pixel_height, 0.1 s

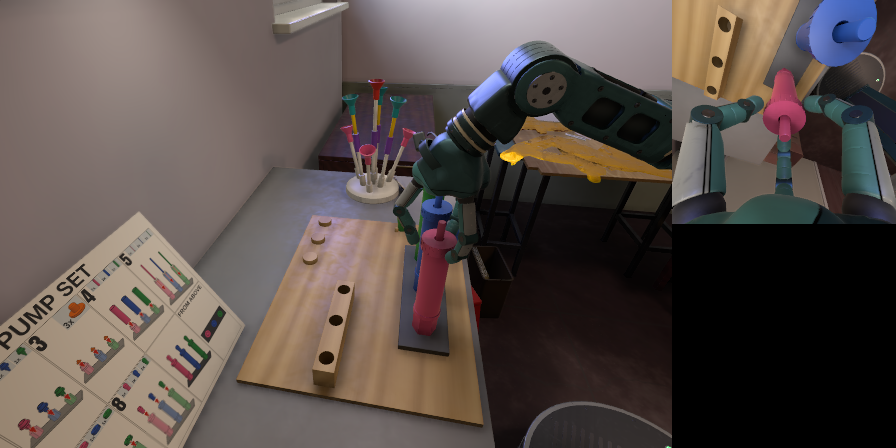R 148 328 436, 0 100 0, 97 0 -23, 55, tips 0 -36 152, 31 18 153, -31 18 153. Base. Camera 549, -1 56 83, 100 2 0

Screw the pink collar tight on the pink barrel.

R438238220500509500491t500505500i496497500m505497500 B500500500
